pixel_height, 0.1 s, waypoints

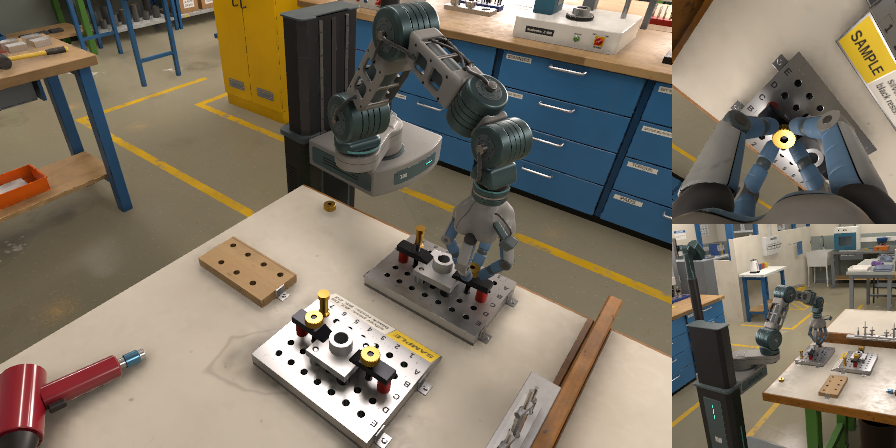R 262 608 681, 0 100 0, -79 0 62, 26, tips 0 -23 157, 23 0 157, 0 23 157, -22 0 156. Base. Camera 703, 0 60 80, 100 0 0

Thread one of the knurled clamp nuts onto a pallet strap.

R472265098500441500509t500495500i505500500m500505500r495500500 B500500500
